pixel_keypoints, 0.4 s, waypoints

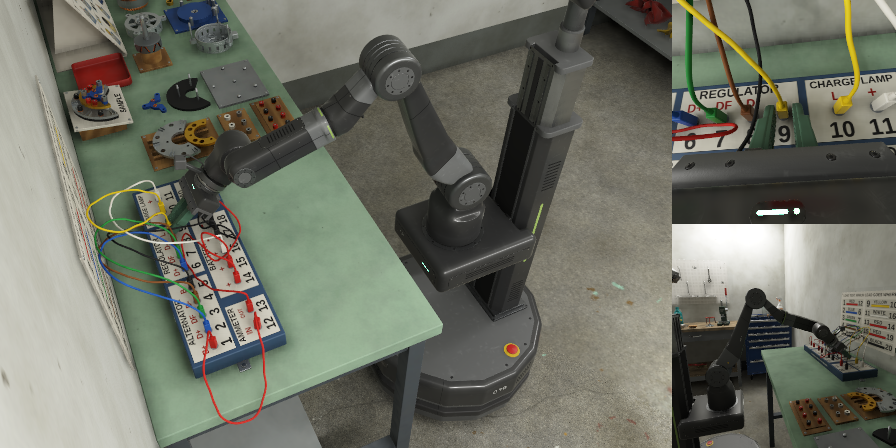R -363 0 1475, -66 69 30, -41 -67 62, 19. Base. Camera 1146, -1 -67 -74

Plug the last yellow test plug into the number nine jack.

R386407483356475482350456485 B500500500
